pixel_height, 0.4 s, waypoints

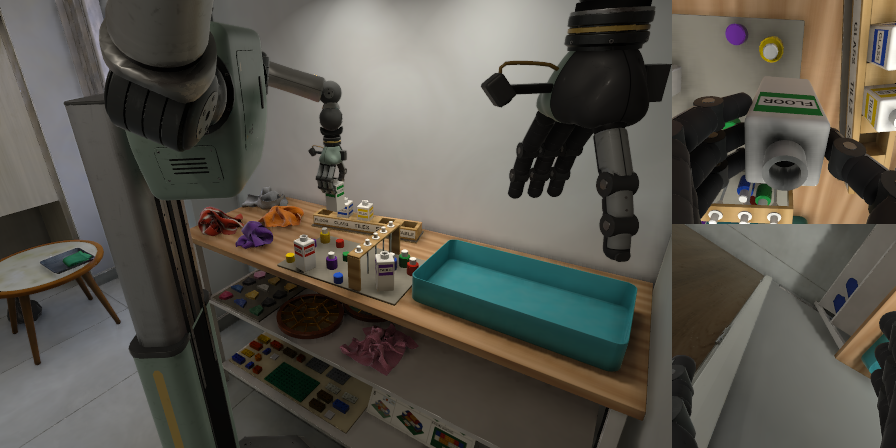R 227 159 370, 0 100 0, 0 0 100, 126, tips 0 -75 145, 23 74 147, 0 74 147, -23 74 147. L -27 448 1323, 0 100 -1, 59 1 80, 45, tips 0 32 145, 23 -30 146, 0 -30 147, -23 -30 146. Base. Camera 670, -2 41 91, 100 5 0

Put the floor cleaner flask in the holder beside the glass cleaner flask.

R569206511 L326178210501488501485t500487497i500507499m500507499r500507499 B500500500
